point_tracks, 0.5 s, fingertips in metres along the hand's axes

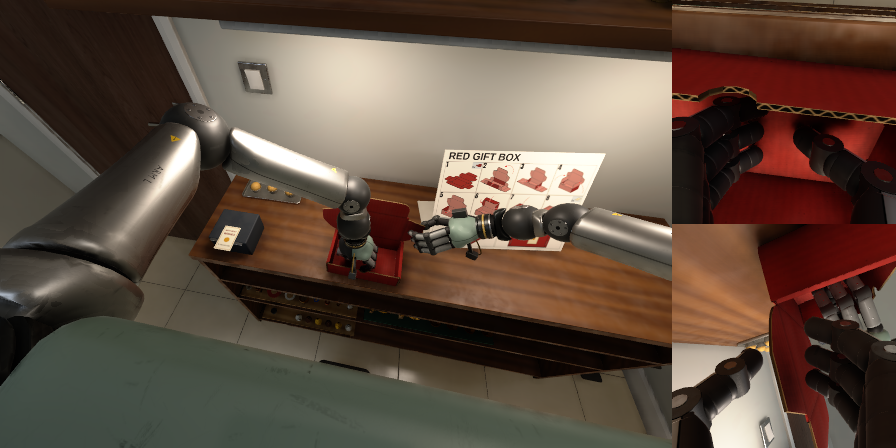R 229 26 696, -78 13 62, -43 61 -67, 31, tips 0 -25 145, 23 24 147, 0 24 147, -23 24 147. L 65 107 762, 11 47 87, -97 -14 20, 22, tips 0 16 142, 23 -19 144, 0 -23 146, -23 -23 146. Base. Head 11 55. Camera 706, 0 -57 -82
0: (465.5, 227.5, 0.621)
1: (419.8, 226.7, 0.713)
2: (415.9, 238.5, 0.678)
3 thumb: (0.000, -0.025, 0.145)
4 index: (0.023, 0.024, 0.147)
5 middle: (0.000, 0.024, 0.147)
6 ring: (-0.023, 0.024, 0.147)
10: (354.8, 242.1, 0.657)
11: (349.8, 257.1, 0.766)
12: (363.3, 259.4, 0.758)
13 thumb: (0.000, 0.016, 0.142)
14 index: (0.023, -0.019, 0.144)
15 middle: (0.000, -0.023, 0.146)
16 ring: (-0.023, -0.023, 0.146)
base: (0.000, 0.000, 0.000)
head: (0.191, 0.959)

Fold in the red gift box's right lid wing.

0: (461.9, 244.9, 0.593)
1: (416.0, 240.4, 0.688)
2: (409.3, 249.6, 0.651)
3 thumb: (0.000, -0.026, 0.145)
4 index: (0.023, 0.023, 0.146)
10: (353.3, 244.7, 0.666)
11: (346.6, 258.7, 0.776)
12: (362.8, 261.5, 0.767)
13 thumb: (0.000, 0.025, 0.145)
14 index: (0.023, -0.023, 0.147)
head: (0.189, 0.957)
